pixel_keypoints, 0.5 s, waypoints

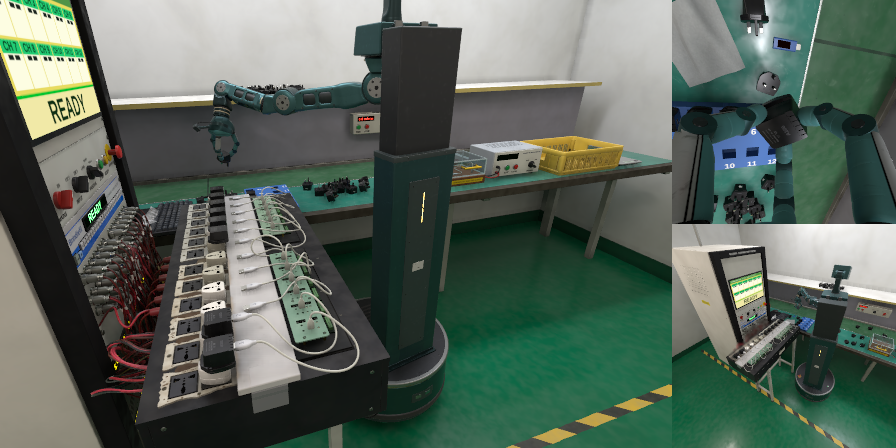R -456 -284 1450, -12 79 61, 7 -60 79, 35, tips 0 -28 151, 20 12 150, -23 13 151. Base. Camera 540, -2 -91 -41

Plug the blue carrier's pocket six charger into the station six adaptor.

R368346417360390425355379404t500527486i470482480m532478477 B500500500
